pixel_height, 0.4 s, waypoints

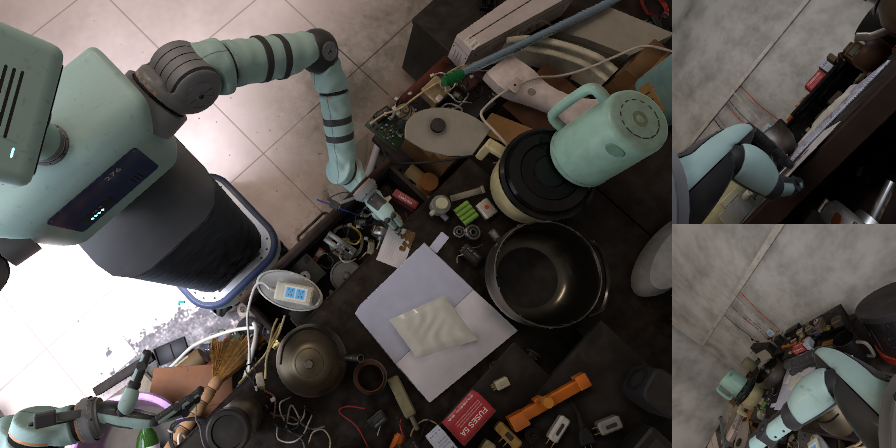R -258 741 -87, 59 9 80, 78 21 -59, 81, tips 13 -10 103, 18 89 104, 3 90 105. L 150 1128 216, 52 69 -50, -50 72 48, 8, tips 13 -22 105, 13 -49 106, 5 -37 62. Camera 1135, 0 98 20, 100 0 0

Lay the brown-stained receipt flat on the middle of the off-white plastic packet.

R171374393 L394229011500500500497t500501500i502508499m500500501
